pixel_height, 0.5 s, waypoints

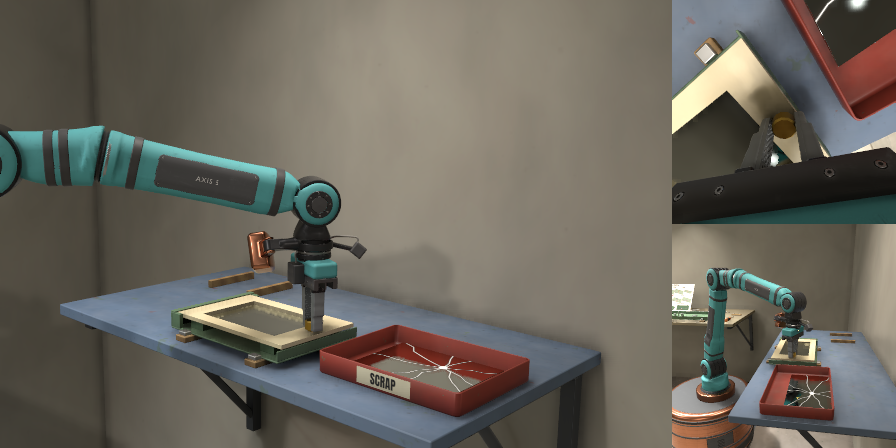R -37 429 1434, 0 100 0, 43 0 -90, 27. Base. Camera 492, 0 17 99, 100 -1 0

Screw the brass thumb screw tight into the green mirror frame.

R311321063500442500515 B499500500
